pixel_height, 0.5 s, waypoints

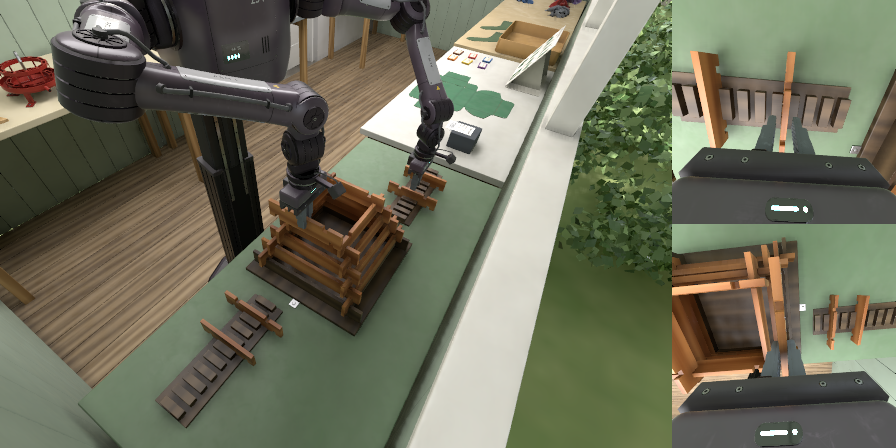R -43 578 548, 0 100 0, -54 0 -84, 9. L 324 771 928, 0 100 0, -54 0 -84, 22. Base. Camera 850, 4 73 68, 100 -5 0

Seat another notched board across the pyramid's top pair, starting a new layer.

R322206266500500499491 L414183079500500500500 B500500500
